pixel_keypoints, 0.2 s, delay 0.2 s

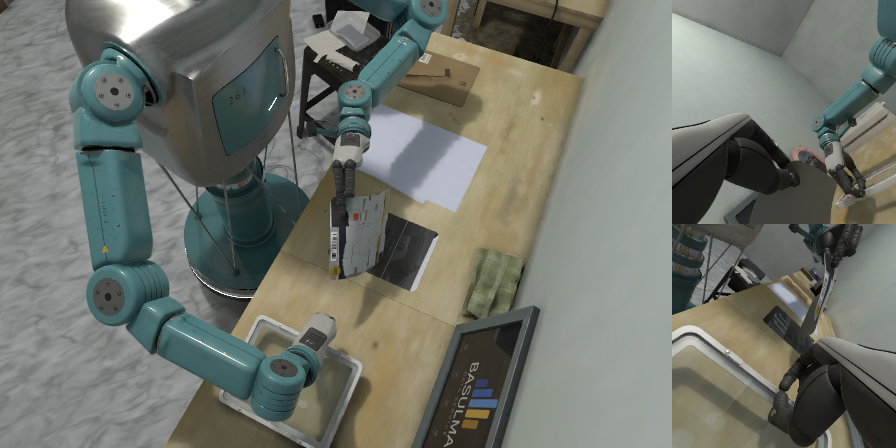R -30 222 900, 7 41 91, 51 -80 32, 0, tips 18 36 106, 19 54 108, 7 45 62. L 13 -29 865, -3 99 12, 3 -12 99, 0, tips 15 -38 125, 17 -51 125, 6 -45 63. Camera 942, -1 -48 -88

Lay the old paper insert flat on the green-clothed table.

R480648508482679505489662507t501510494i502491495m500500500 L548333506553434507556434507t502479492i504519492m500500500
